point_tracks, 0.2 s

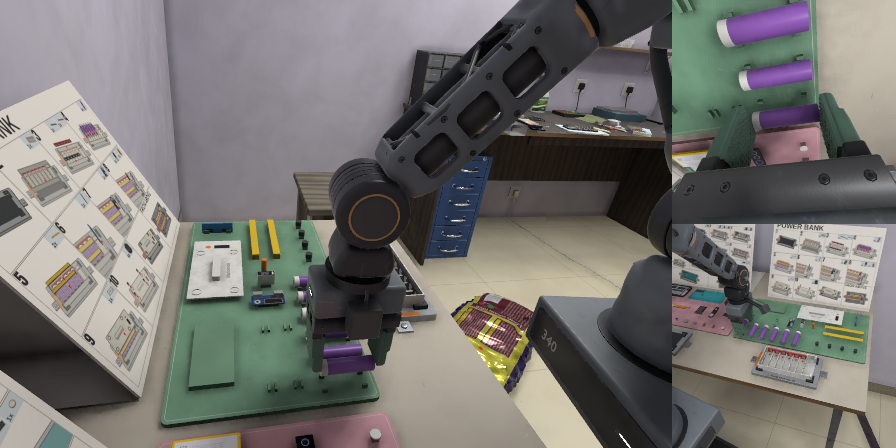R 12 146 484, -9 89 44, 97 -2 24, 64. Base. Camera 1192, 9 -89 -44
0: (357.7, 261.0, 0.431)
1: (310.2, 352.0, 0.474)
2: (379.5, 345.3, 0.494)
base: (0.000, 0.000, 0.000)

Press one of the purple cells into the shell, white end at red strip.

0: (370.8, 231.3, 0.445)
1: (327.8, 321.9, 0.489)
2: (386.7, 317.2, 0.507)
